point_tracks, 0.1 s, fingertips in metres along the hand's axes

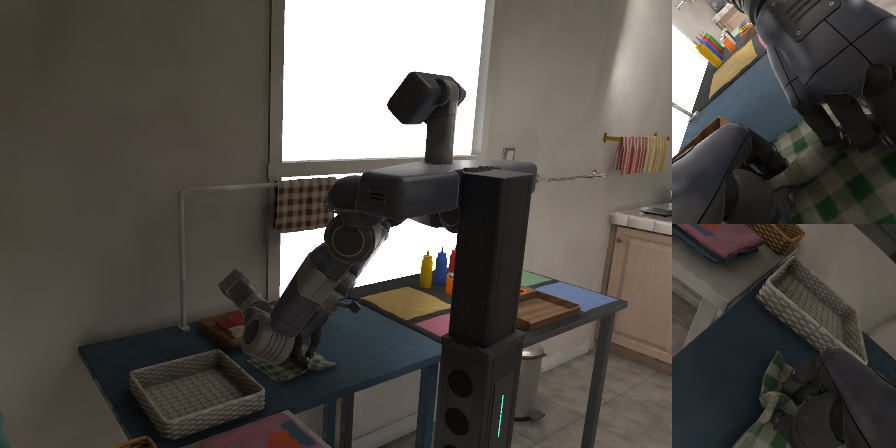R -86 368 1445, -9 98 17, -80 3 -60, 0, tips 16 43 122, 21 59 125, 4 58 125, -13 54 121, -28 56 110. L -165 345 1536, 2 97 26, -80 17 -58, 1, tips 16 -43 121, 21 -59 125, 4 -59 124, -12 -57 122, -27 -59 109. Base. Camera 706, 4 -98 -22
0: (306.9, 317.5, 1.424)
1: (306.2, 359.2, 1.451)
2: (299.9, 360.6, 1.439)
3 thumb: (0.016, 0.043, 0.122)
4 index: (0.021, 0.059, 0.125)
5 middle: (0.004, 0.058, 0.125)
6 ring: (-0.013, 0.054, 0.121)
7 little: (-0.028, 0.056, 0.110)
10: (275.1, 305.0, 1.505)
11: (274.0, 344.9, 1.531)
12: (280.2, 342.8, 1.542)
13 thumb: (0.016, -0.043, 0.121)
14 index: (0.021, -0.059, 0.125)
15 middle: (0.004, -0.059, 0.124)
16 ring: (-0.012, -0.057, 0.122)
17 little: (-0.027, -0.059, 0.109)
base: (0.000, 0.000, 0.000)

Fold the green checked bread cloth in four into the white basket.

0: (306.8, 316.6, 1.424)
1: (306.1, 358.3, 1.451)
2: (299.9, 359.7, 1.439)
3 thumb: (0.017, 0.055, 0.117)
4 index: (0.020, 0.048, 0.121)
5 middle: (0.004, 0.053, 0.123)
10: (275.1, 304.2, 1.505)
11: (274.0, 344.1, 1.530)
12: (280.0, 342.1, 1.542)
13 thumb: (0.017, -0.053, 0.118)
14 index: (0.020, -0.052, 0.122)
15 middle: (0.004, -0.057, 0.123)
16 ring: (-0.012, -0.056, 0.122)
17 little: (-0.027, -0.058, 0.109)
